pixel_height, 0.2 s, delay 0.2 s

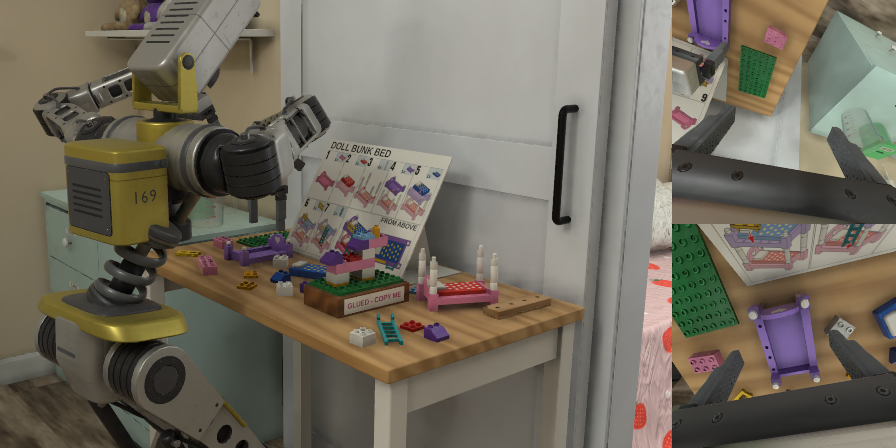R -162 412 1895, 0 100 0, 63 0 -77, 102. L -319 235 2013, 30 90 32, -74 0 68, 110. Base. Camera 498, 0 21 98, 100 -1 0

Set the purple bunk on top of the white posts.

R266226074500501500500 L205140263 B500500500
